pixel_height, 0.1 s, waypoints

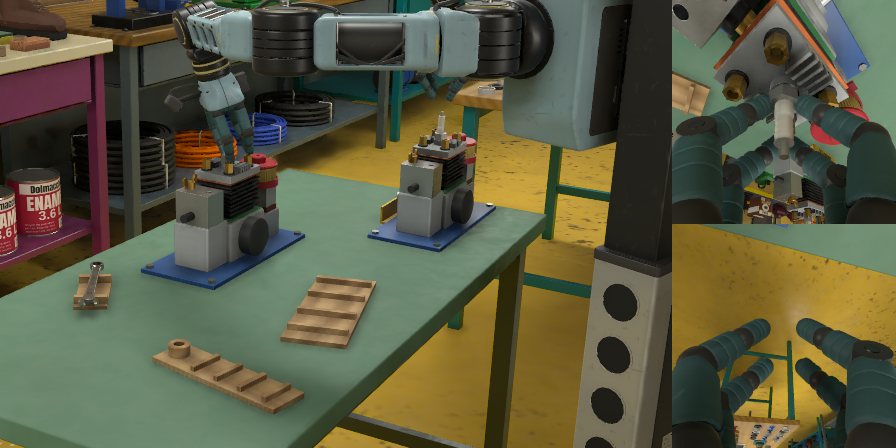R 232 429 2150, 7 95 29, -97 0 23, 19, tips 19 -18 131, 19 17 131, -19 17 131, -19 -17 131. L -150 462 1741, 28 96 10, -34 0 94, 14, tips 19 15 129, 19 -15 130, -19 -5 130, -19 5 130. Base. Camera 648, 1 32 95, 100 -3 0

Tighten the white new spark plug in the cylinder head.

R442088220500499500499t500500500i500499500m500500500r500501500 L235151187500604500486t500472485i500540471m500537467r500463467 B500500500
